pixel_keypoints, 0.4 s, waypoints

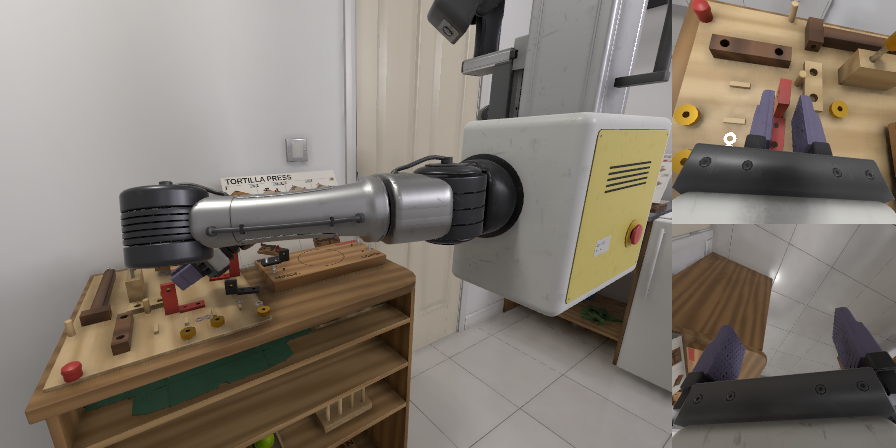R 512 -187 1035, 2 97 26, 91 9 -41, 94. L -342 120 669, -74 62 -25, -47 -22 85, 22. Base. Camera 367, -2 -97 -26

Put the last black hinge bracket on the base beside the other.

R651363500 L391501493369563549368575539 B500500500
